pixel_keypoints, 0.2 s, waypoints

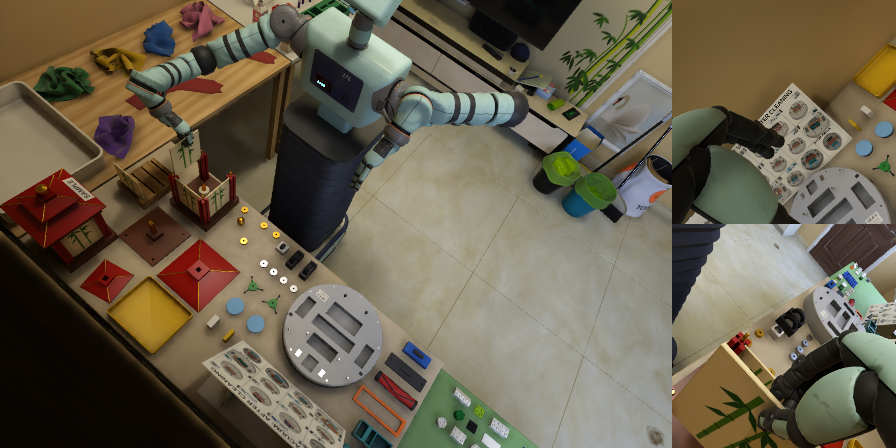R -475 -261 1238, -21 43 88, 85 53 -6, 0, tips 14 35 104, 18 47 104, 5 46 103. L 73 -124 992, -22 49 84, 58 -63 52, 81, tips 13 10 103, 18 -89 104, 3 -90 105. Base. Camera 1320, 22 -48 -85

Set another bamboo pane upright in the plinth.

R344345517345378516353386515t500513495i499494498m500494497 L543378500539408500517442500
